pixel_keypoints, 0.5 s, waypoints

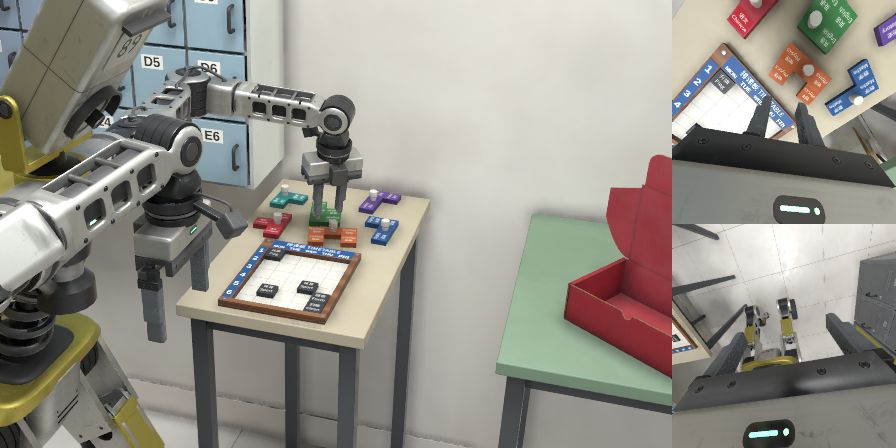R -189 98 1119, -2 89 45, -29 43 -86, 110. L -15 -34 1855, -8 82 57, 93 -14 33, 34. Base. Camera 1709, 2 -89 -45

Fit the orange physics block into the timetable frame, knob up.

R338487500 L500405536509475534484479538
